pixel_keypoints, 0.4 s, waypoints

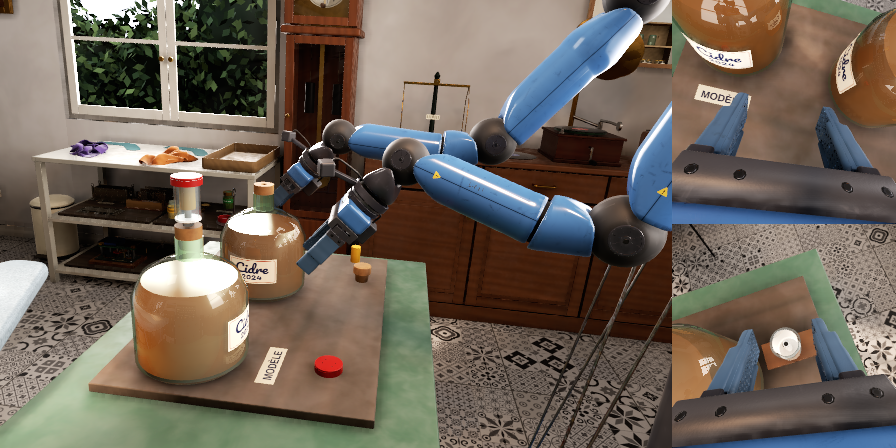R -142 -50 1178, -68 62 40, 28 -29 91, 56. L -44 52 854, -69 67 27, 6 -31 95, 71. Base. Camera 483, 5 -95 -31

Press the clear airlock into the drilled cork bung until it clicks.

R472416501432473501445461501 L551594424495650419498697410 B500500500
